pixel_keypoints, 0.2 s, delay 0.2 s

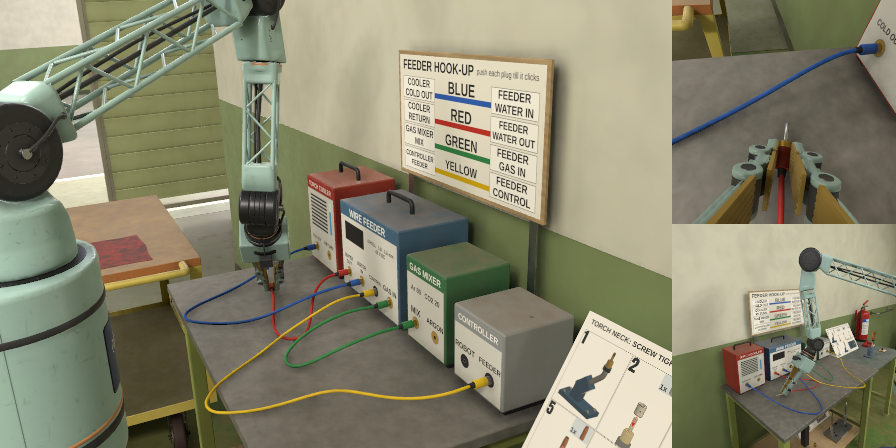R -174 155 1775, 0 58 82, 100 -7 5, 16. Camera 726, -5 -95 -31

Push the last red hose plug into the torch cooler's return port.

R424516495431553496438553493
